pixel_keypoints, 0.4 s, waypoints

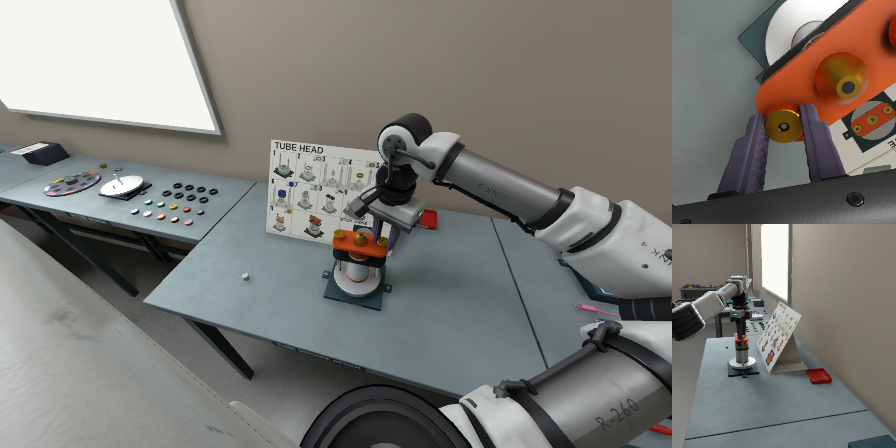R 105 36 494, 0 74 68, -76 -44 48, 26. Base. Camera 543, 0 -74 -68

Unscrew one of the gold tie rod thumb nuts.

R556458501550523526542525475 B500500500
